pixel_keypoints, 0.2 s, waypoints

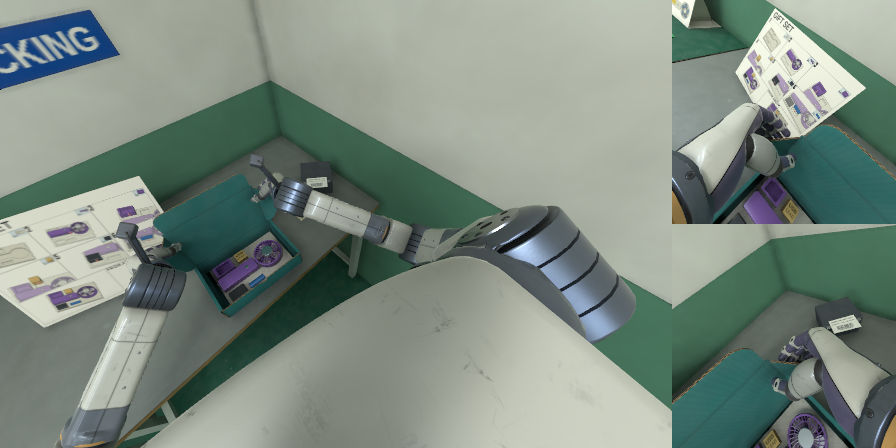R -226 -87 677, -78 27 56, 25 -69 68, 27, tips 15 26 124, 21 68 125, 4 68 125, -13 70 121, -26 74 109. L -414 59 579, -3 -31 95, 97 -25 -5, 27, tips 15 -26 124, 22 -68 125, 4 -68 125, -12 -69 121, -28 -70 109. Base. Camera 1518, 0 -56 -83

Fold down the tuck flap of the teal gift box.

R450423518420459507424447499t500500500i500499500m500500500r501498500l499497501 L284570501339533497324535503t500500500i500501500m500500500r500500500l501500500 B500500500
